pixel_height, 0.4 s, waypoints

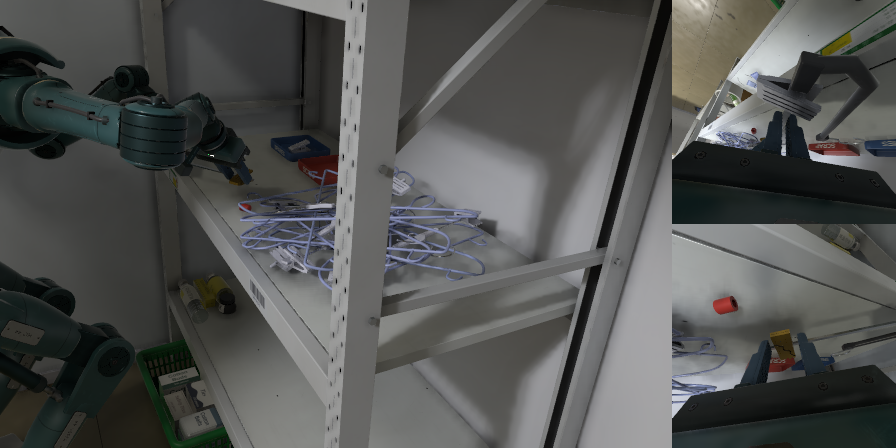R -193 452 1197, 28 79 54, -88 -1 47, 38. L -346 453 1303, 54 79 -30, 48 0 88, 7. Base. Camera 507, 2 42 91, 100 -5 0

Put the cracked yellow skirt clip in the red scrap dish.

R237175056500500500462 L178156054500500500493 B500500500
